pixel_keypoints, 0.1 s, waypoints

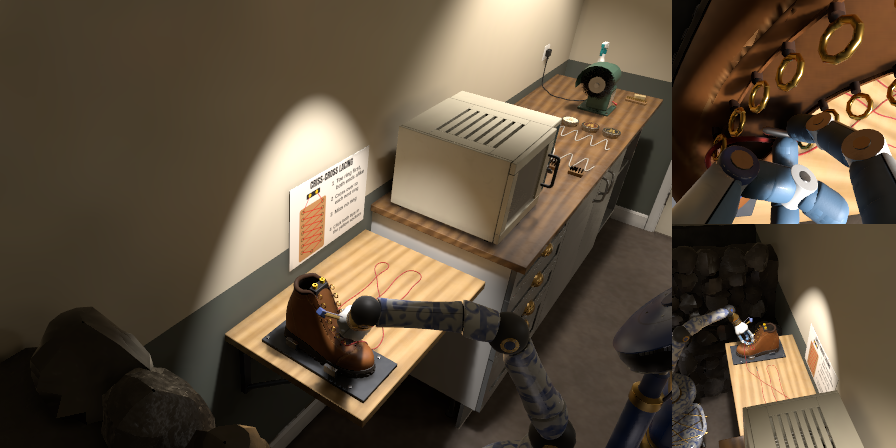R 31 287 1617, -16 33 93, 68 -64 34, 16, tips 0 28 100, 10 5 147, -6 5 145. Base. Camera 2038, 5 -84 -54

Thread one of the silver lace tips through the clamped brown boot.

R519644500508659502513652498t500500501i492502497m510498495 B500500500
